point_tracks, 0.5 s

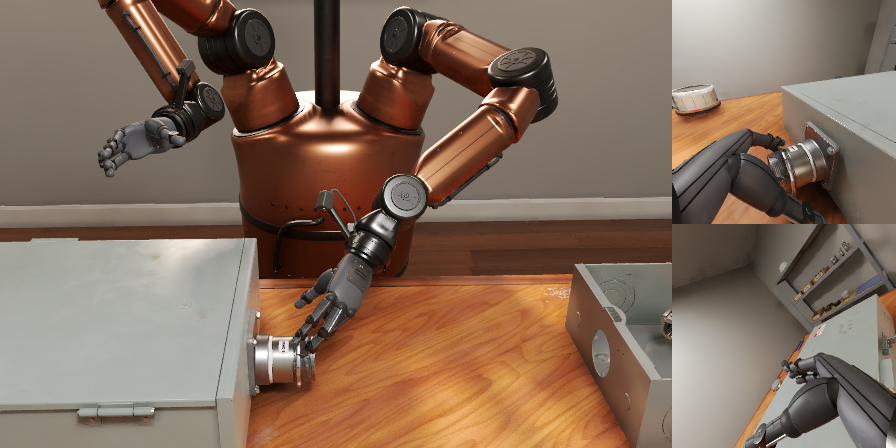R -262 -102 998, 35 36 -87, -93 25 -27, 81, tips 13 -10 103, 18 89 104, 3 90 105, -11 90 102. L -47 132 986, -70 65 28, -5 -44 90, 81, tips 13 11 103, 20 -90 104, 4 -95 104, -8 -34 55. Camera 634, 0 -90 -44
0: (132.8, 125.6, 1.102)
1: (179.0, 139.4, 1.012)
2: (104.8, 155.9, 0.985)
3: (0.013, -0.010, 0.103)
4: (0.018, 0.089, 0.104)
5: (0.003, 0.090, 0.105)
6: (-0.011, 0.090, 0.102)
10: (364.0, 264.7, 0.952)
11: (299.8, 301.8, 1.031)
12: (300.3, 343.7, 0.940)
13: (0.013, 0.011, 0.103)
14: (0.020, -0.090, 0.104)
15: (0.004, -0.095, 0.104)
16: (-0.008, -0.034, 0.055)

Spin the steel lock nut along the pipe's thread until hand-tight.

0: (132.8, 125.5, 1.104)
1: (178.8, 139.3, 1.013)
2: (104.7, 155.7, 0.986)
10: (363.4, 248.9, 0.999)
11: (302.2, 285.2, 1.079)
12: (302.4, 323.6, 0.988)
15: (0.005, -0.082, 0.106)
